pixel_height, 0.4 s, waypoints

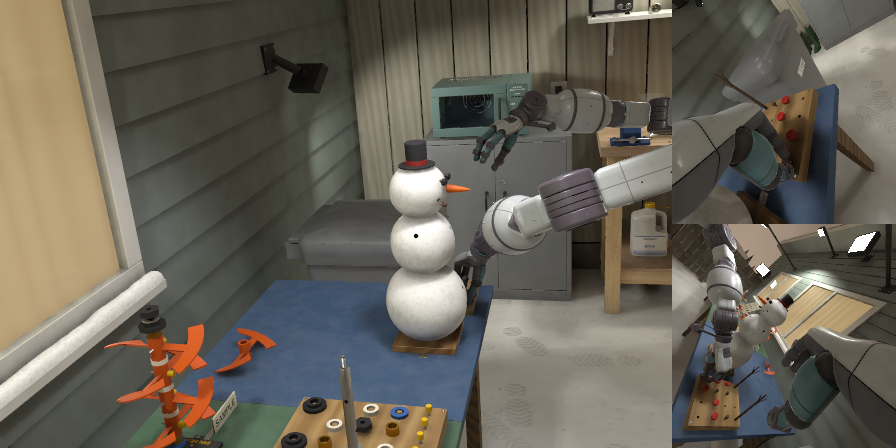R 423 558 2143, -53 83 -17, -55 -49 -67, 78, tips 21 9 153, 30 107 154, 6 107 154. L 288 890 1884, -21 97 -8, 38 0 -93, 0, tips 22 -42 153, 24 -71 155, 9 -54 90. Base. Camera 914, -3 32 95, 99 10 0

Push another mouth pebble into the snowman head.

R488160356500500500499t500500500m500499500 L465276086510495511499t501492497i501509497m500500494 B500500500
